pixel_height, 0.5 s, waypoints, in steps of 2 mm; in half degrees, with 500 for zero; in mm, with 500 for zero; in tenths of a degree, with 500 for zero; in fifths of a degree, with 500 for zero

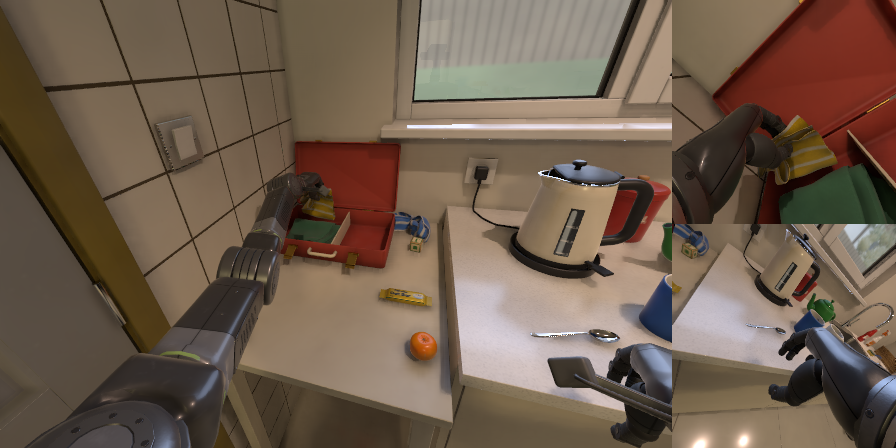R 325 373 177, 15 97 19, 61 -24 75, 49, tips 15 15 124, 24 79 125, 6 79 125, -10 40 66, -21 39 60. L -84 385 857, 15 85 51, -24 53 -81, 0, tips 16 -42 123, 24 -57 125, 6 -57 125, -10 -43 56, -22 -42 51. Base. Head 42 26. Camera 1356, -3 50 86, 100 6 0

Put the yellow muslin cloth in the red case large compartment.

R624404492500500500501t500500500i500499500m500499500r501500499l500500500 L316199481500500500499t501487495i498508497m499507497r500501500l501500501 B500500499
